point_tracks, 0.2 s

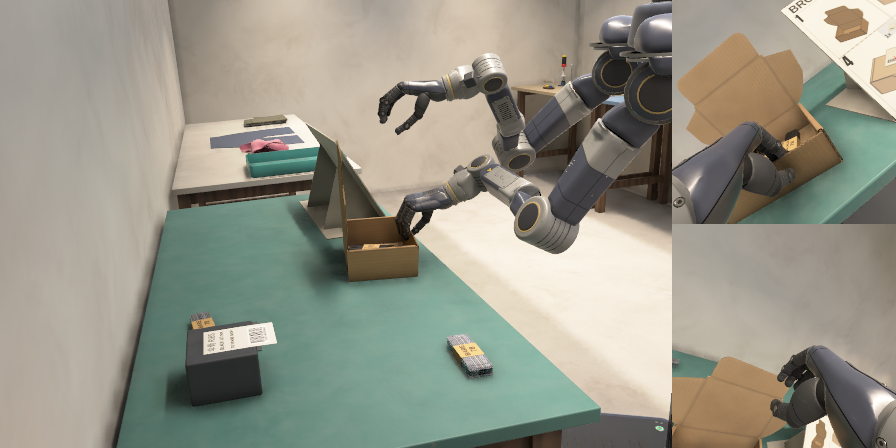R 127 -228 1371, -55 80 25, -82 -58 2, 26, tips 15 26 124, 21 67 125, 4 67 125, -12 68 122, -27 70 109. L 174 21 1495, -33 88 35, 94 31 13, 0, tips 16 -36 124, 22 -50 125, 4 -51 123, -12 -50 122, -28 -54 109. Base. Camera 533, -7 -95 -30
0: (422.4, 77.0, 1.341)
1: (399.5, 128.2, 1.370)
2: (382.7, 116.5, 1.372)
3: (0.015, 0.026, 0.124)
4: (0.021, 0.067, 0.125)
5: (0.004, 0.067, 0.125)
6: (-0.012, 0.068, 0.122)
7: (-0.027, 0.070, 0.109)
10: (424.5, 188.0, 1.453)
11: (409.5, 232.8, 1.496)
12: (402.0, 230.4, 1.493)
13: (0.016, -0.036, 0.124)
14: (0.022, -0.050, 0.125)
15: (0.004, -0.051, 0.123)
16: (-0.012, -0.050, 0.122)
17: (-0.028, -0.054, 0.109)
base: (0.000, 0.000, 0.000)

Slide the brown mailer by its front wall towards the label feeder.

0: (417.1, 77.0, 1.338)
1: (394.1, 128.3, 1.367)
2: (377.4, 116.5, 1.368)
5: (0.004, 0.067, 0.126)
10: (431.2, 190.6, 1.426)
11: (415.6, 235.7, 1.472)
12: (407.9, 232.9, 1.471)
13: (0.018, -0.060, 0.115)
14: (0.019, -0.040, 0.121)
15: (0.004, -0.049, 0.122)
16: (-0.011, -0.045, 0.120)
17: (-0.027, -0.053, 0.109)
